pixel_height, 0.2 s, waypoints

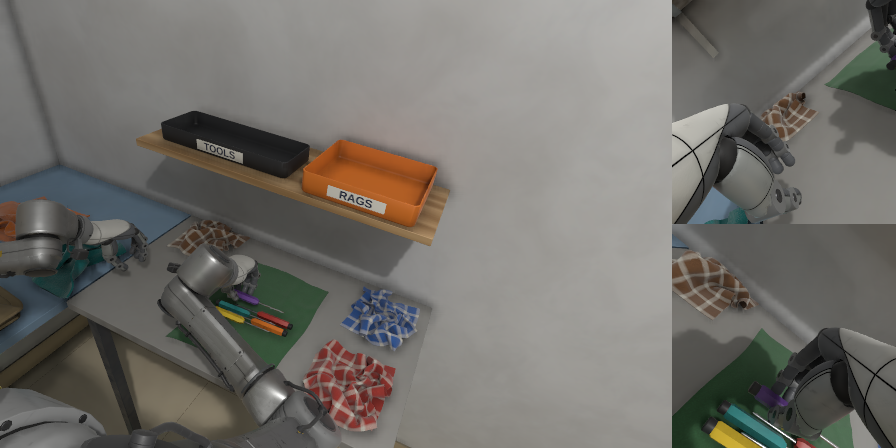R -151 695 667, 5 99 11, 32 -12 94, 12, tips 16 35 134, 24 63 135, 6 63 136, -12 60 131. L -422 669 712, 9 99 14, -53 17 -83, 25, tips 15 -30 134, 25 -71 136, 6 -71 135, -12 -72 132. Base. Camera 752, 7 57 82, 99 -13 0

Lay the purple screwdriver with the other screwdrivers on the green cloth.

R228295055501499499488t500522493i499488495m499494498r500498499 L131260083t499500500i500500500m500500500r500501500
